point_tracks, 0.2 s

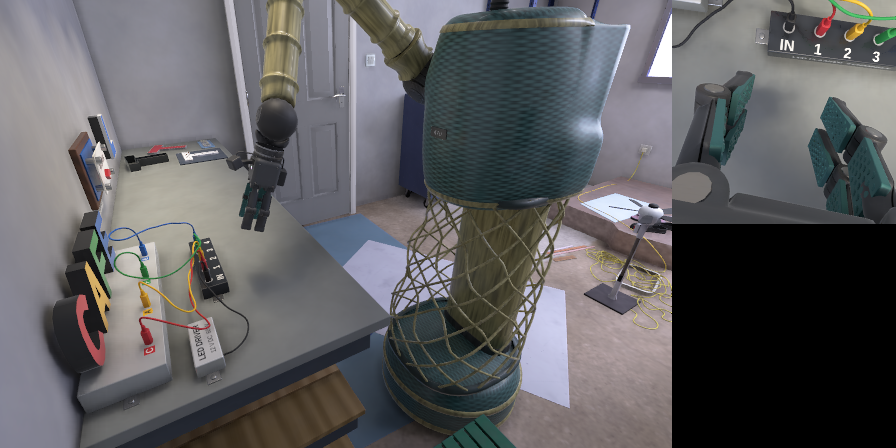R -197 -15 784, -31 89 33, -31 -42 85, 59. Base. Camera 516, -2 -89 -46
0: (263.5, 168.2, 0.744)
1: (253.0, 223.5, 0.750)
2: (249.7, 209.9, 0.817)
base: (0.000, 0.000, 0.000)

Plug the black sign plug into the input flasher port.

done
